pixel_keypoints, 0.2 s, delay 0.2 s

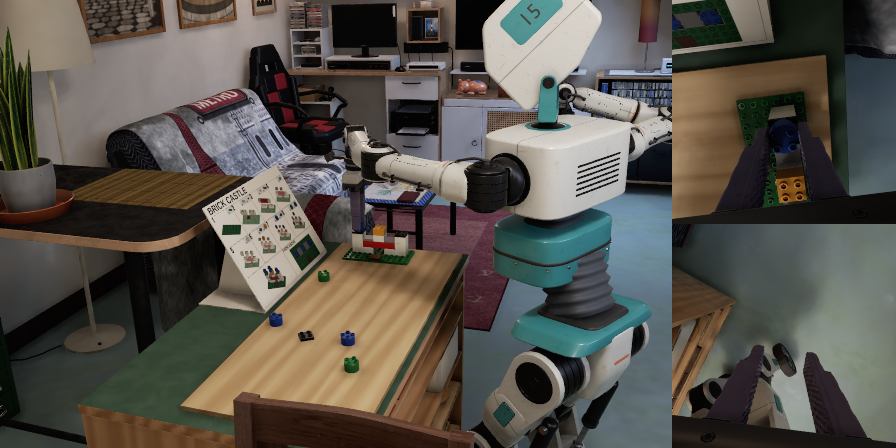R 646 -126 2116, 5 94 33, 100 -5 -1, 44. L 65 -1 2114, 4 94 33, 32 -32 89, 30. Base. Camera 803, -4 -94 -33

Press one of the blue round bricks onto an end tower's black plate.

R721374500 L520439500525493503519504497 B500500500
